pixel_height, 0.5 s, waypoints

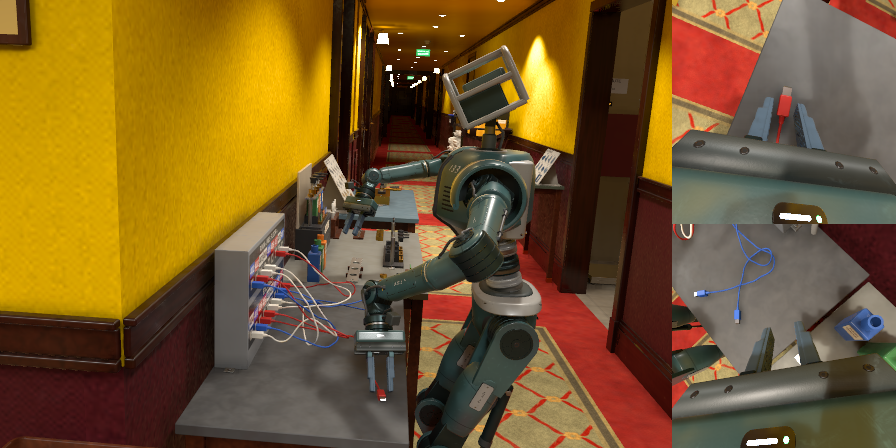R 67 453 2090, -33 82 -46, -82 0 58, 29. L 123 622 1272, 5 83 -56, -100 0 -8, 29. Base. Camera 645, 1 20 98, 100 -4 0

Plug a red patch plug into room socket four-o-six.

L380389017500500500500
